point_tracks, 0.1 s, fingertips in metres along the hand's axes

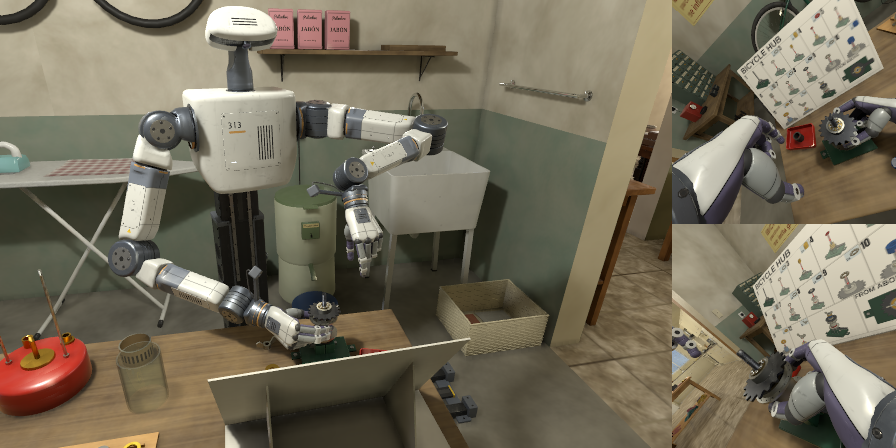R -28 243 989, 92 10 37, 31 37 -88, 39, tips 13 15 124, 22 69 125, 8 70 125, -10 43 56, -22 42 51. L 52 98 1009, -2 92 40, -32 -39 87, 46, tips 15 -4 124, 15 -87 125, 7 -43 74, -10 -41 66, -22 -39 59. Base. Camera 1470, 1 -92 -40
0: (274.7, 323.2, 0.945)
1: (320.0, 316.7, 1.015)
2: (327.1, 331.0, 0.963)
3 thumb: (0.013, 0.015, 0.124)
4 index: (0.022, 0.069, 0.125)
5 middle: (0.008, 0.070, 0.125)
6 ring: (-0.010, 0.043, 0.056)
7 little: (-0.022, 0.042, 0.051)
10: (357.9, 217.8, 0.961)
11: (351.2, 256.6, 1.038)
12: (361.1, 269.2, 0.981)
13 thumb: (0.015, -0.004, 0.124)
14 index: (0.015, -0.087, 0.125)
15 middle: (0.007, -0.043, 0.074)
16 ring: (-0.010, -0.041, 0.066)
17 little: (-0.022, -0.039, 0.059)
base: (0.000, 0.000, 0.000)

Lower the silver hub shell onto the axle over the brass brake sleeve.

0: (273.4, 323.7, 0.944)
1: (317.2, 314.2, 1.026)
2: (327.4, 334.9, 0.952)
3 thumb: (0.015, 0.005, 0.123)
4 index: (0.023, 0.088, 0.124)
5 middle: (0.007, 0.084, 0.125)
6 ring: (-0.010, 0.042, 0.059)
7 little: (-0.022, 0.041, 0.054)
10: (333.2, 217.6, 0.960)
11: (328.5, 258.1, 1.029)
12: (336.7, 267.3, 0.988)
13 thumb: (0.015, -0.017, 0.124)
14 index: (0.015, -0.076, 0.125)
17 little: (-0.021, -0.039, 0.059)
